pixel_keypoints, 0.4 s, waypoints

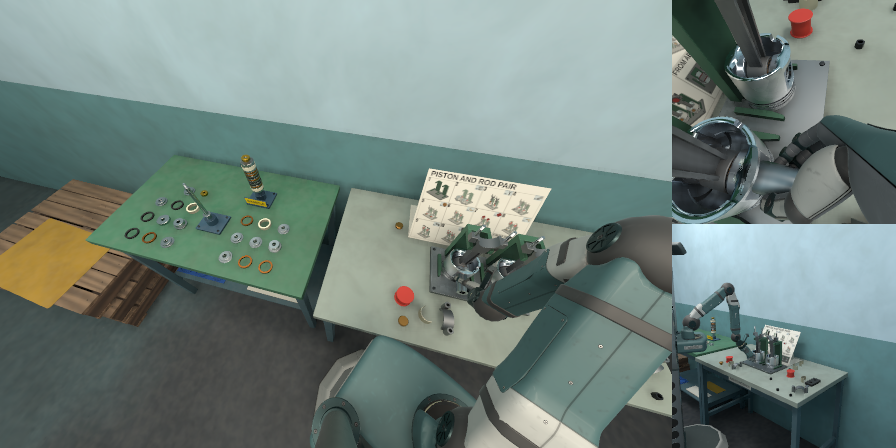R 449 206 799, -20 -23 95, 80 52 30, 28, tips 14 24 124, 21 69 126, 4 67 125. Base. Head 40 55. Camera 841, 0 -57 -82

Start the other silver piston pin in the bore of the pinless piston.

R654612499619579496630591502t501492500i500509500m500510500 B500500500
